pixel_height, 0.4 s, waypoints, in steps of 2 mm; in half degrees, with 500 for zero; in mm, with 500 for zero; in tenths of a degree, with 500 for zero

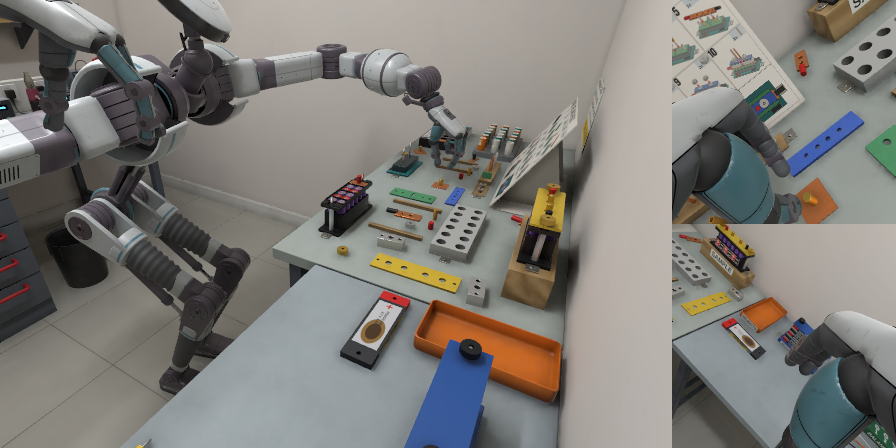R -299 136 498, 1 100 0, 98 -1 -19, 119, tips 21 -14 152, 30 130 154, 6 130 155. L 351 415 1156, 0 100 0, -79 0 61, 10, tips 21 -37 153, 23 -80 155, 9 -54 92. Base. Camera 1296, 1 49 87, 100 -2 0

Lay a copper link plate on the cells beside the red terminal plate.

R100121580t500500500i500500500 L441177414499500500501t500501500i500500500m500500500 B500500500
